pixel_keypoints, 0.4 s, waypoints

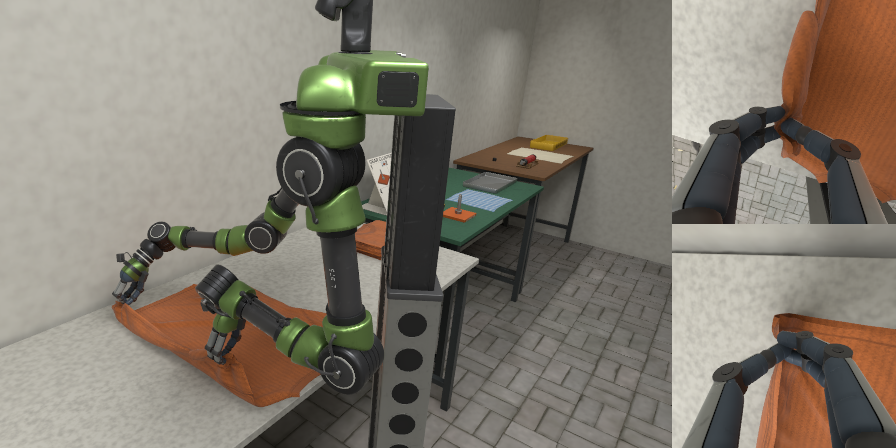R -658 237 1515, -43 84 32, 41 -14 90, 0, tips 0 -1 140, 12 2 142, -12 7 144. L -283 329 1214, -25 91 33, 48 -18 86, 0, tips 0 5 140, 12 -7 144, -12 -8 143. Base. Camera 1670, 3 -93 -36

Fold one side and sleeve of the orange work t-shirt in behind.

R308559515293607511298605510t500520487i500485492m500480490 L409619525401678521395682522t500480488i500518491m500517492 B500500500
